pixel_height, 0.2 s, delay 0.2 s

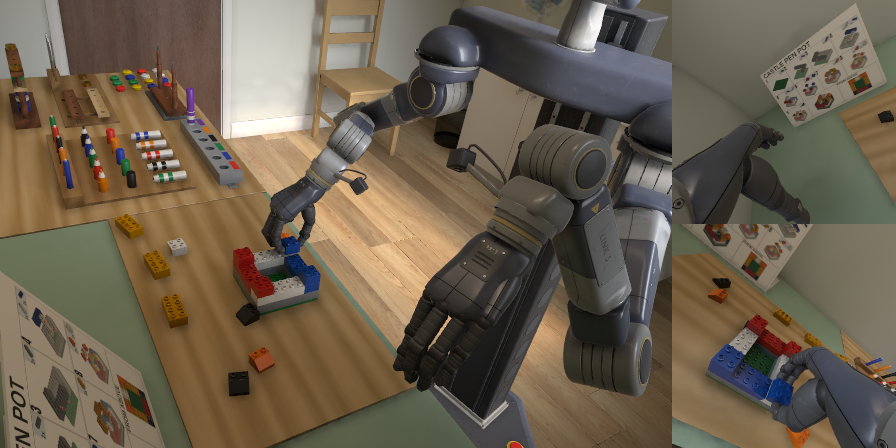R -16 645 881, 0 100 -1, -89 -1 -46, 29, tips 14 24 124, 24 68 125, 5 69 124, -10 43 56, -22 42 51. L 170 431 430, 0 100 0, 74 0 67, 96, tips 15 12 123, 21 -106 124, 4 -106 125, -13 -107 122, -28 -104 102. Base. Camera 718, 7 55 83, 99 -12 0

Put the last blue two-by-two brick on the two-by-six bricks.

R290235090500500500506t500497500i500503500m500503500r500500501l501499501 L439339287500500500500
